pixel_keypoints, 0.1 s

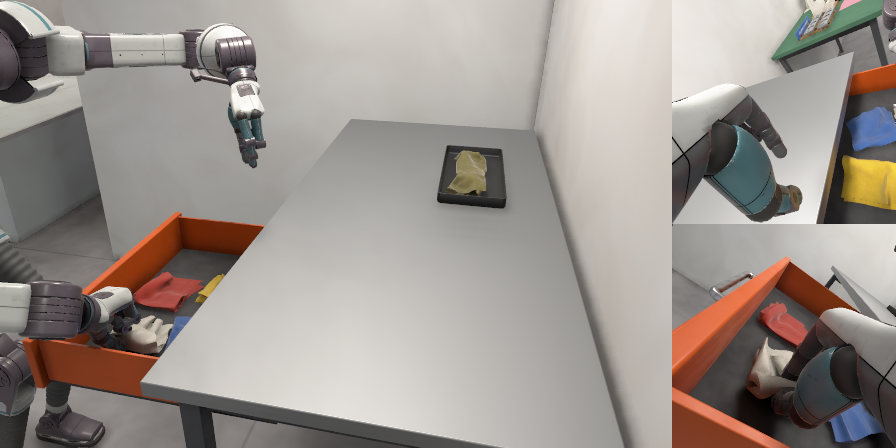R -416 227 1069, 6 77 64, 23 -63 74, 0, tips 22 49 152, 25 70 154, 9 56 81. L -194 -150 1233, 7 96 28, -38 -24 89, 23, tips 21 -28 153, 23 -88 155, 9 -54 93. Base. Camera 1435, 0 -90 -44

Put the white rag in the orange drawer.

R268608501282680496290665500t499491501i498506501m500499510 L407318500411397502416401497t500500500i499500499m500500500 B500500500
